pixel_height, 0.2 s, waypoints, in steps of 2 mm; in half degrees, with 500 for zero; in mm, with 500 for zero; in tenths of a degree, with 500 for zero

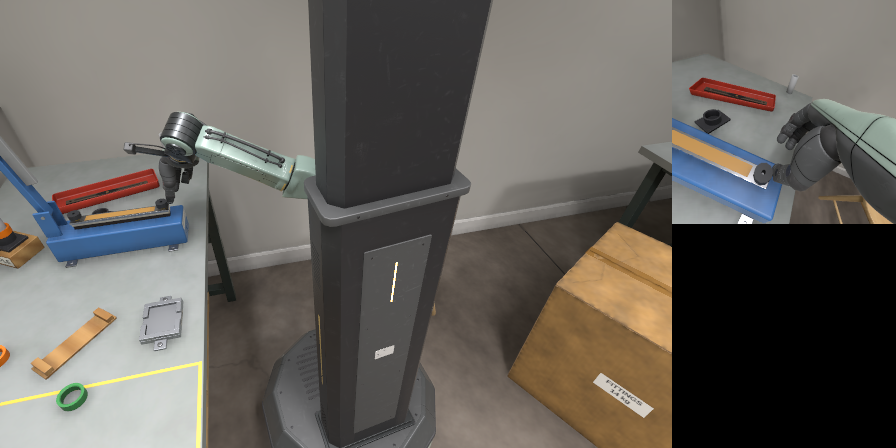R -427 593 832, -30 95 -7, -23 0 97, 36, tips 17 31 148, 31 87 150, 8 86 150, -13 48 80. Base. Camera 1508, 0 65 76, 100 0 0

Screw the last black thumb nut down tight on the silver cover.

R164196458500500500508t502492501r500500500 B500500500
